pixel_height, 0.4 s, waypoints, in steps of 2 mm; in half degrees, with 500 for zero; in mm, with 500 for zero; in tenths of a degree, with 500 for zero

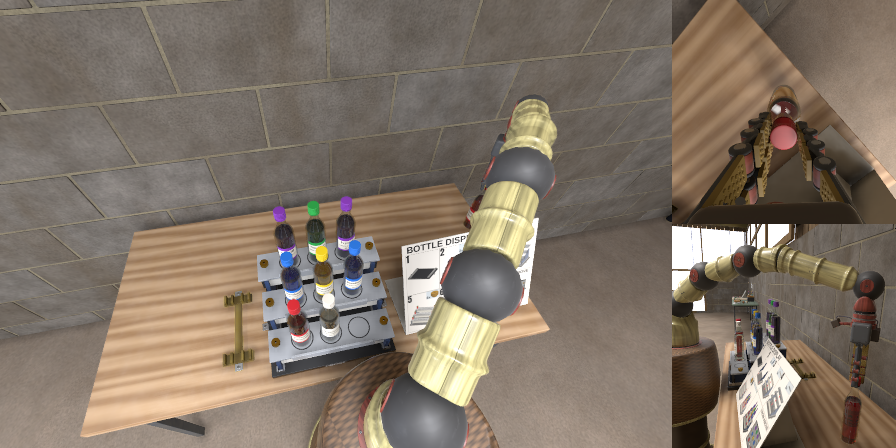R 535 733 771, 0 100 -1, 87 0 -49, 27. Base. Camera 1717, 0 78 63, 100 0 0

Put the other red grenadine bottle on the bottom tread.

R503154563501493500489 B500500500
